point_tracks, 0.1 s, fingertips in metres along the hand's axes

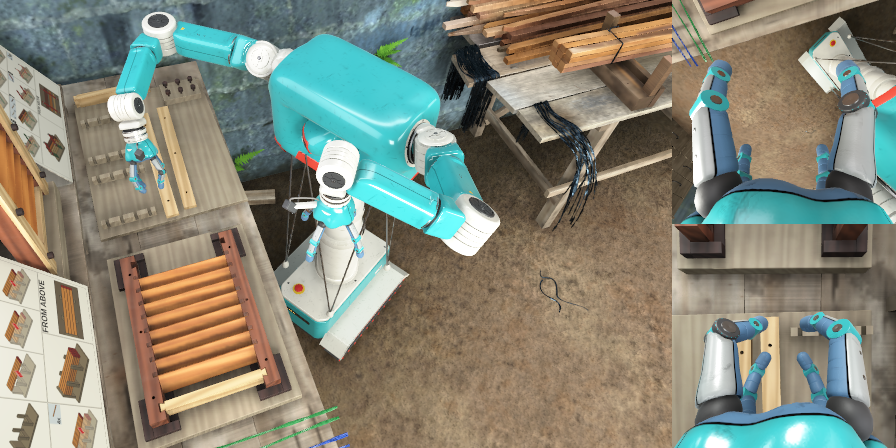R -503 -108 1443, 16 90 41, -89 -5 45, 50, tips 0 -32 123, 32 0 123, 0 32 123, -32 0 123. L -9 22 1108, -6 58 81, -79 -52 32, 126, tips 0 73 123, 73 0 123, 0 -73 123, -73 0 123. Base. Camera 1253, 6 -58 -81
0: (136.8, 141.3, 1.394)
1: (160.1, 183.7, 1.428)
2: (141.2, 183.3, 1.459)
3 thumb: (0.000, -0.032, 0.123)
4 index: (0.032, 0.000, 0.123)
5 middle: (0.000, 0.032, 0.123)
6 ring: (-0.032, 0.000, 0.123)
10: (334.1, 197.8, 1.011)
11: (304.0, 215.3, 1.131)
12: (359.0, 252.2, 1.084)
13 thumb: (0.000, 0.073, 0.123)
14 index: (0.073, 0.000, 0.123)
15 middle: (0.000, -0.073, 0.123)
16 ring: (-0.073, 0.000, 0.123)
base: (0.000, 0.000, 0.000)

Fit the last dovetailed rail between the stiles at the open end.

0: (130.7, 127.8, 1.418)
1: (153.7, 169.6, 1.459)
2: (134.9, 168.5, 1.489)
10: (334.1, 197.8, 1.011)
11: (304.0, 215.4, 1.131)
12: (359.0, 252.3, 1.084)
base: (0.000, 0.000, 0.001)
